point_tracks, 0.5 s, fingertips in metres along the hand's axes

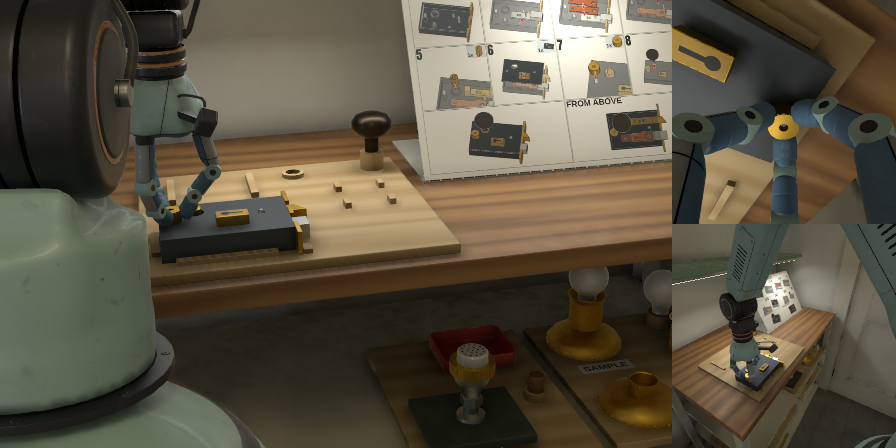R -182 -18 1028, 2 93 37, -99 8 -14, 15, tips 0 -15 146, 14 6 146, -13 9 146. Base. Camera 424, -3 -93 -38
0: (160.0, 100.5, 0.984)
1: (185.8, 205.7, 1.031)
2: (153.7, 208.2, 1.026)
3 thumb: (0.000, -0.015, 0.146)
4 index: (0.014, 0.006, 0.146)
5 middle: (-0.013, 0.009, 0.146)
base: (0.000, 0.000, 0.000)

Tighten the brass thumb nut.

0: (160.1, 100.4, 0.983)
1: (173.2, 209.3, 1.020)
2: (166.0, 203.7, 1.036)
3 thumb: (0.000, -0.002, 0.139)
4 index: (-0.004, -0.002, 0.135)
5 middle: (0.004, -0.002, 0.135)
